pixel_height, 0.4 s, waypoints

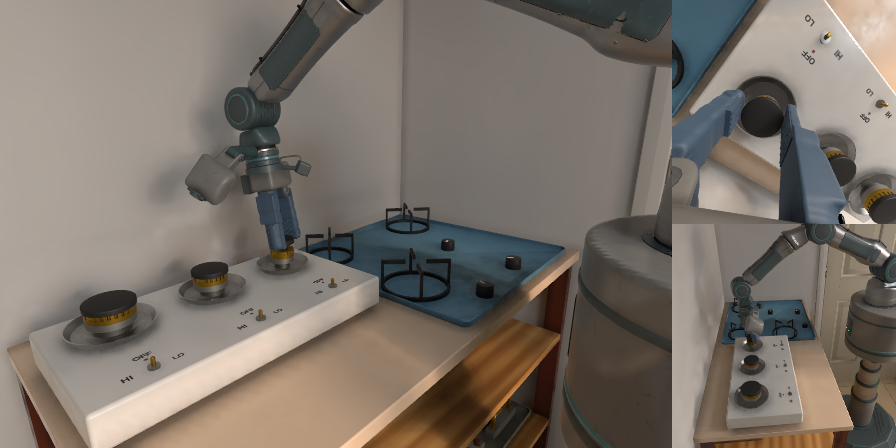R -115 263 774, 14 98 -11, -33 -6 -94, 49. Base. Camera 387, -1 28 96, 100 3 0

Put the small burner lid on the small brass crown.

R278249110500500500498 B500500500
